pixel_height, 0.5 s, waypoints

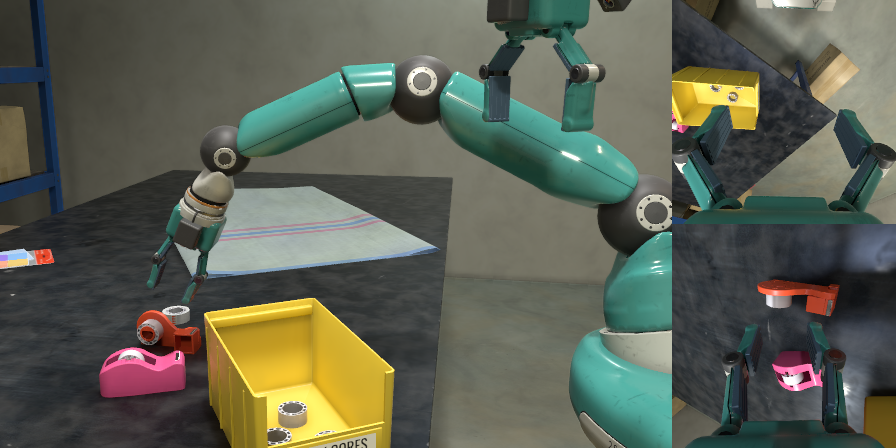R -251 332 988, -41 90 13, 90 42 -9, 45. L 180 57 623, 0 100 0, 42 0 -91, 96. Camera 444, 0 23 97, 100 0 0

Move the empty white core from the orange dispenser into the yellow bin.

R161298089499510502500 L532126387
